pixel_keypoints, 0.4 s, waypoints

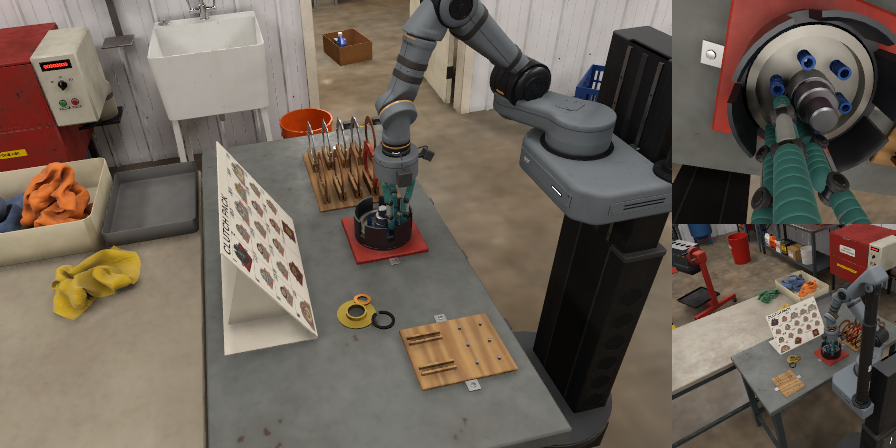R 148 -8 1352, 7 79 61, -95 -14 29, 19. Base. Camera 1753, -6 -80 -60

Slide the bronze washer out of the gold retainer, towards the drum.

R558412478568476479549473481 B500499500
